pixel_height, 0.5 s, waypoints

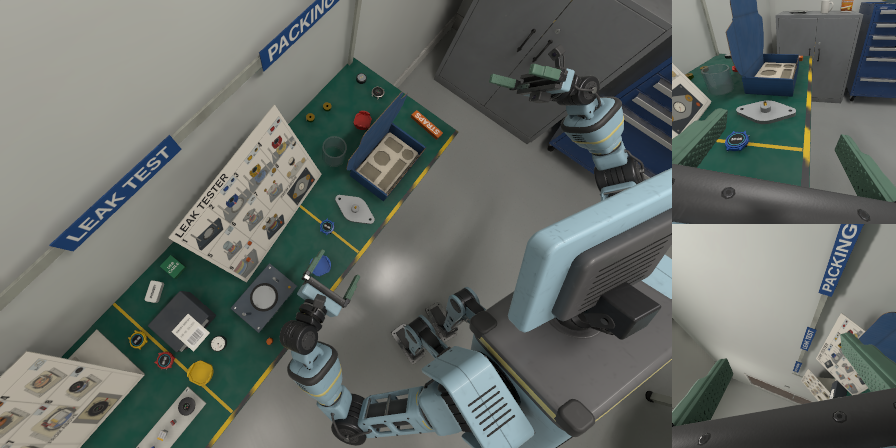R 460 624 534, -97 -25 -2, -23 85 47, 110. L 60 875 107, 48 25 84, 81 24 -53, 110. Base. Camera 1003, 6 97 25, 100 -6 0

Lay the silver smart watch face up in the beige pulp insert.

R495089305567508455500 B500500500
